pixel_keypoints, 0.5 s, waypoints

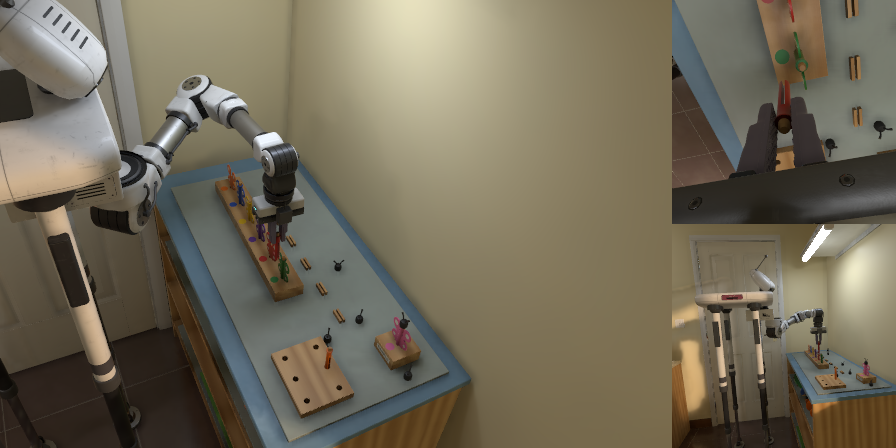R -141 31 1338, -9 75 65, 89 -23 40, 13. Base. Camera 1117, 9 -75 -66

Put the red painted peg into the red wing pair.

R436423551431482550439479546 B500500500
